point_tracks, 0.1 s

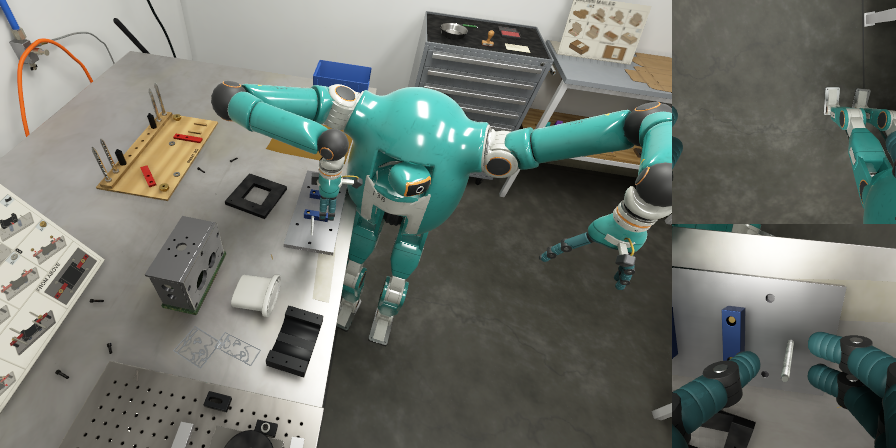R -25 -44 1054, -8 58 81, -2 81 -59, 30, tips 0 -24 145, 12 23 146, -12 23 147. L 517 92 790, -7 66 74, -93 -31 19, 126, tips 0 75 145, 12 -74 147, -12 -74 147. Base. Camera 1804, 8 -66 -75
0: (328.8, 177.9, 0.957)
1: (326.2, 200.2, 1.068)
2: (325.7, 214.2, 1.039)
3: (0.000, -0.024, 0.145)
4: (0.012, 0.023, 0.146)
5: (-0.012, 0.023, 0.147)
10: (618.8, 229.5, 0.701)
11: (546.3, 255.2, 0.804)
12: (620.0, 278.8, 0.776)
13: (0.000, 0.075, 0.145)
14: (0.012, -0.074, 0.147)
15: (-0.012, -0.074, 0.147)
base: (0.000, 0.000, 0.000)

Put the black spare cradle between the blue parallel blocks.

0: (328.7, 177.8, 0.957)
1: (326.4, 193.7, 1.082)
2: (325.4, 221.0, 1.025)
3: (0.000, -0.057, 0.146)
4: (0.012, 0.054, 0.148)
5: (-0.012, 0.056, 0.148)
10: (618.9, 229.1, 0.701)
11: (546.3, 254.9, 0.804)
12: (620.0, 278.4, 0.776)
